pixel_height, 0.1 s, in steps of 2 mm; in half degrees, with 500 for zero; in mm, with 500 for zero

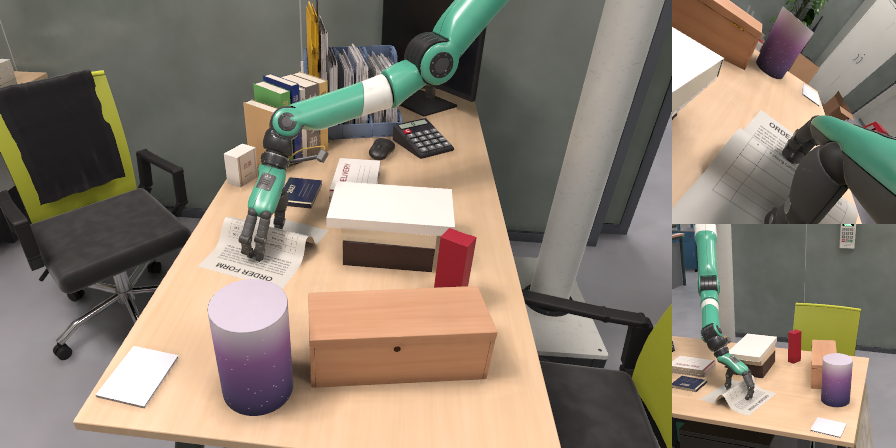R -158 701 999, -7 100 2, -38 0 -92, 85, tips 20 9 154, 29 114 156, 6 114 154. Camera 1452, 0 55 83, 100 0 0

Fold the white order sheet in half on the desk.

R269239373500500500470t502521499i500485500m500492499
